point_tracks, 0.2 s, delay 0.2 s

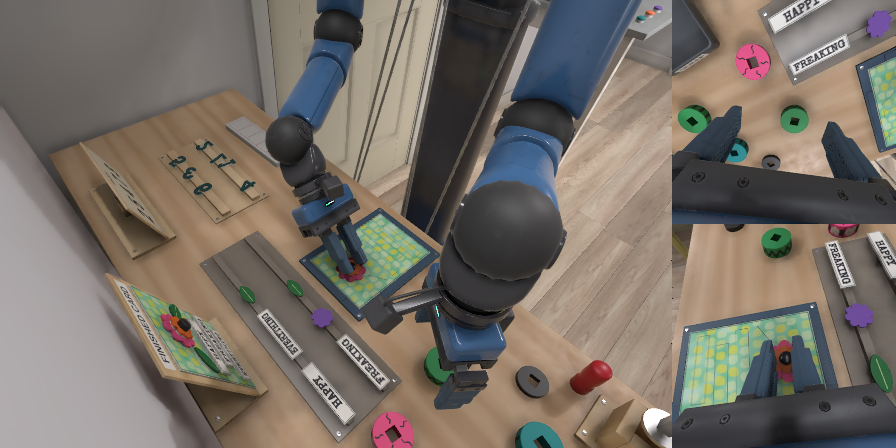R 27 63 643, 45 88 17, -75 47 -45, 21. L 120 155 454, -3 67 74, -6 -74 67, 94. Camera 556, 3 -67 -74
0: (318.3, 197.1, 0.623)
1: (359.9, 254.3, 0.652)
2: (341.9, 266.9, 0.634)
10: (465.3, 300.6, 0.365)
11: (425.9, 310.5, 0.492)
12: (449.4, 404.3, 0.416)

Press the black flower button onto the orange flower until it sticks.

0: (318.3, 191.6, 0.615)
1: (355.8, 253.1, 0.639)
2: (347.0, 259.2, 0.630)
10: (465.3, 300.7, 0.365)
11: (425.8, 310.6, 0.492)
12: (449.3, 404.4, 0.416)
